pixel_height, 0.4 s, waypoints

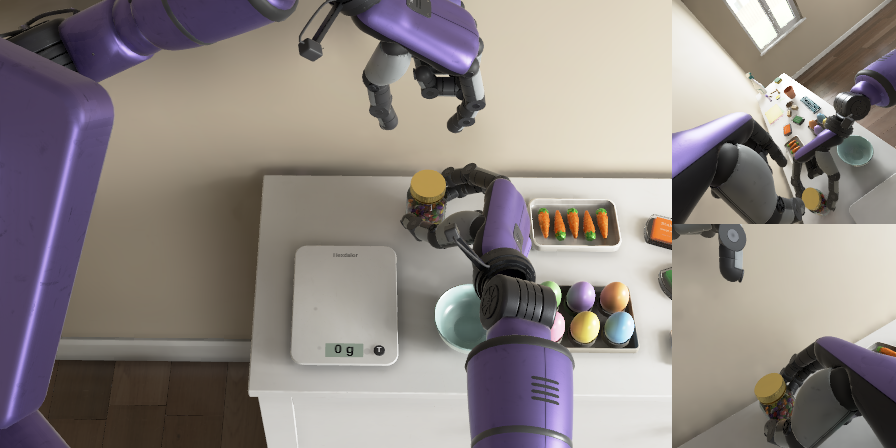R 147 1354 937, -61 58 53, 65 0 76, 60, tips 26 38 217, 42 123 219, 11 125 219, -17 75 98, -39 73 89. L 117 1098 914, -1 100 0, -100 -1 6, 44, tips 26 -34 218, 26 -130 219, 11 -76 130, -17 -70 116, -37 -68 104. Camera 1405, -1 83 55, 100 1 0

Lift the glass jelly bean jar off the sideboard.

R438185117500500500486t502525495i499488498m500487496r500500499l501499500 L454131300500530499501t500500500i499501500m500500500r500500499l500500500
